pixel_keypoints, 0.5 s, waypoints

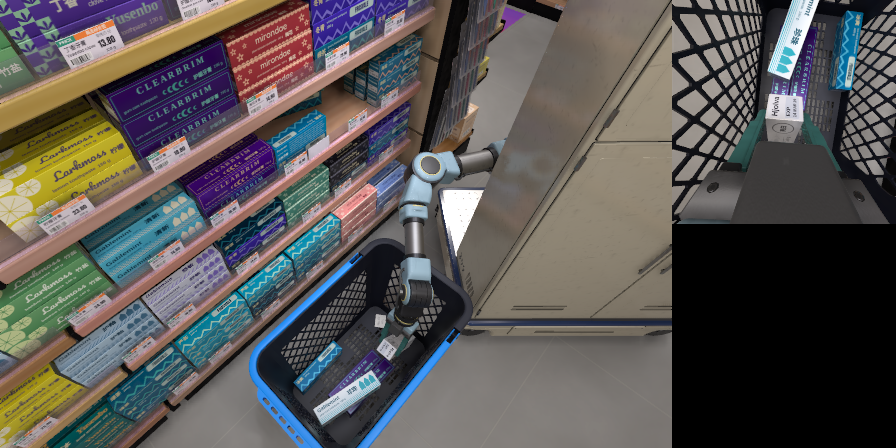R 163 364 1187, -19 75 63, -74 -54 41, 49. Camera 1402, -1 -59 -81

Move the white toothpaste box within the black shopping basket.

R567636491566677501550657498
